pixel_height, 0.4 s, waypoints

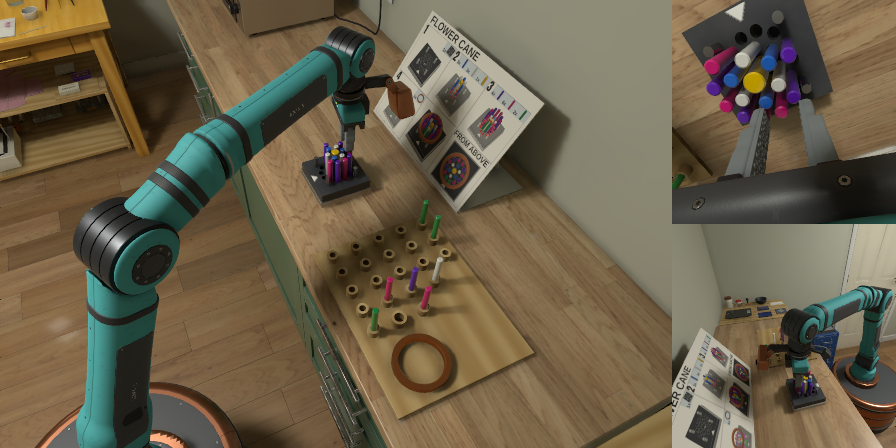R 25 746 872, 0 100 0, -24 0 97, 28. Camera 861, 0 77 64, 100 0 0

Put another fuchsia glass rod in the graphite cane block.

R362182129
